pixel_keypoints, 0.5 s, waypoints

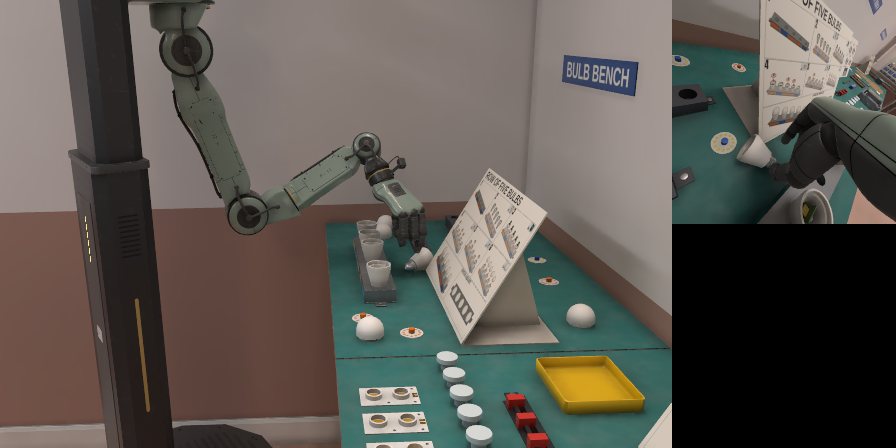R 184 48 1686, 10 94 32, 54 22 -81, 23, tips 19 27 148, 20 85 150, 8 53 90, -13 49 80. Base. Camera 593, -2 -96 -28

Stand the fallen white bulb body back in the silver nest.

R569491509566554510579562507t500500500i500499500r500500500 B500500500
